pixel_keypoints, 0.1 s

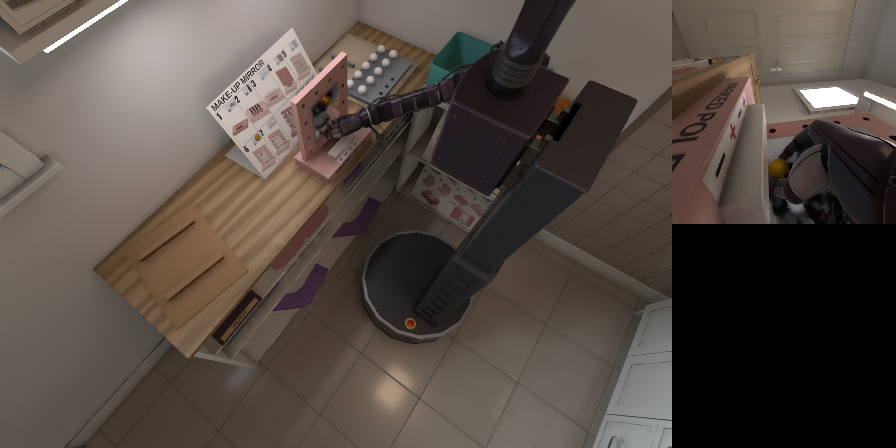R -17 -308 1192, -76 9 64, -55 45 -71, 12, tips 13 21 104, 13 56 105, 5 36 58, -8 33 52, -18 33 48. Base. Camera 1817, -4 -43 -90

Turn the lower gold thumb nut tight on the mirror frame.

R519356488498362499491371499t500499500i500502500m500500500r500500500l500500501 B500500500
